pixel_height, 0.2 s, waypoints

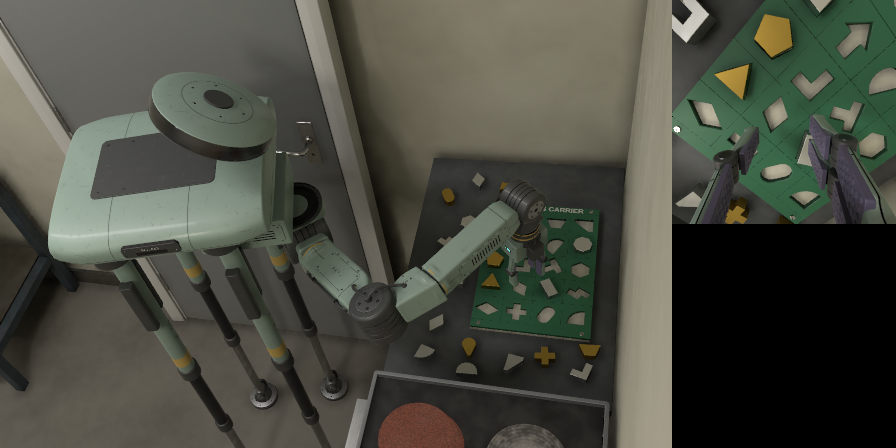R 135 1504 1038, 1 100 0, 86 0 51, 50. Base. Camera 1578, -15 76 63, 98 19 0

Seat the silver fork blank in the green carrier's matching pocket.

R502267076501473501500 B500500500
